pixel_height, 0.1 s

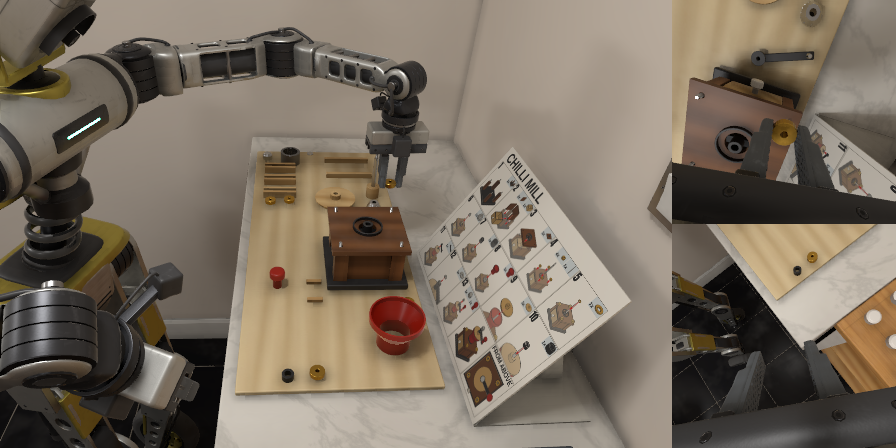R -158 486 361, 18 86 47, 93 0 -36, 42. L 141 534 899, -1 100 0, 99 1 17, 24. Camera 706, 3 58 81, 100 -6 0

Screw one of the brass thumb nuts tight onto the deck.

R167381220500500500500 L394184169500497499476
